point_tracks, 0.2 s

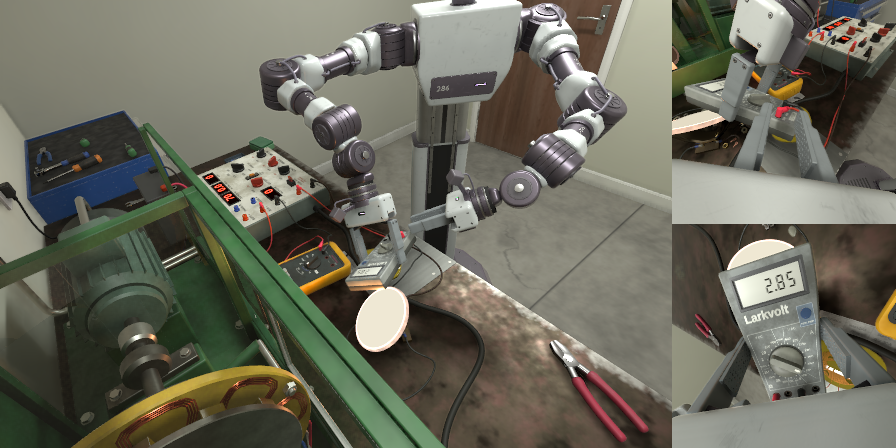R 101 80 795, 28 95 10, -72 15 68, 87. L 165 3 806, -85 30 44, 29 -44 85, 30. Camera 676, -11 -77 -62
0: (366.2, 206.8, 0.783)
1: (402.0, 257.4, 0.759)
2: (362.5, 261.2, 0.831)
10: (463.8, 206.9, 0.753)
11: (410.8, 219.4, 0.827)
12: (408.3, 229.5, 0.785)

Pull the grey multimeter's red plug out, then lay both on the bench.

0: (366.2, 206.6, 0.783)
1: (400.2, 257.4, 0.762)
2: (364.1, 260.9, 0.828)
10: (459.5, 210.1, 0.759)
11: (406.8, 221.0, 0.833)
12: (404.0, 231.1, 0.790)
